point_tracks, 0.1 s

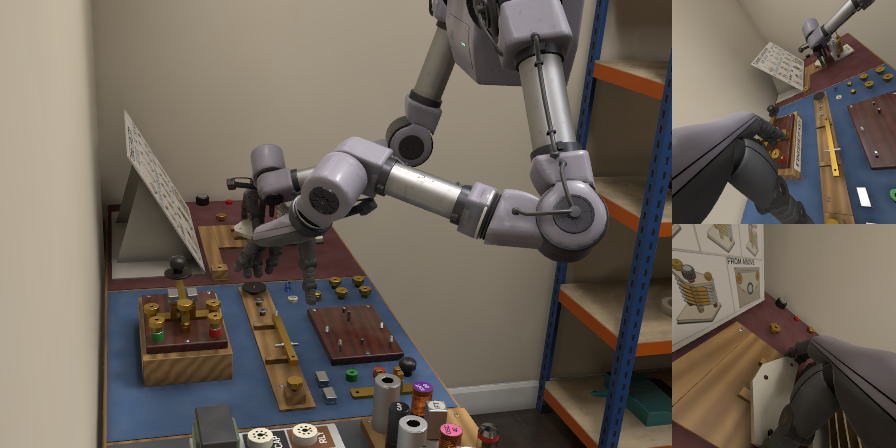R -198 13 1984, -5 93 36, -24 -36 90, 96, tips 15 -16 120, 27 115 120, 5 114 122, -16 106 122, -40 101 104. L -77 91 1294, -8 92 38, 66 33 -67, 96, tips 15 12 123, 26 -105 124, 5 -106 125, -16 -106 122, -40 -102 103. Base. Camera 721, 5 -94 -34
0: (252.6, 180.8, 1.942)
1: (255.7, 237.7, 1.932)
2: (248.2, 220.0, 2.037)
3: (0.015, -0.016, 0.120)
4: (0.027, 0.115, 0.120)
5: (0.005, 0.114, 0.122)
6: (-0.016, 0.106, 0.122)
7: (-0.040, 0.101, 0.104)
10: (290.3, 210.1, 1.248)
11: (309.3, 296.3, 1.255)
12: (262.9, 267.8, 1.333)
13: (0.015, 0.012, 0.123)
14: (0.026, -0.105, 0.124)
15: (0.005, -0.106, 0.125)
16: (-0.016, -0.106, 0.122)
17: (-0.040, -0.102, 0.103)
base: (0.000, 0.000, 0.000)

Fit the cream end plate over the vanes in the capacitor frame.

0: (250.5, 176.8, 1.940)
1: (253.7, 233.7, 1.930)
2: (246.3, 216.3, 2.035)
3: (0.015, -0.003, 0.123)
4: (0.026, 0.101, 0.124)
5: (0.005, 0.105, 0.125)
6: (-0.016, 0.105, 0.122)
7: (-0.040, 0.102, 0.104)
10: (290.4, 209.9, 1.248)
11: (309.4, 296.1, 1.255)
12: (263.1, 267.6, 1.332)
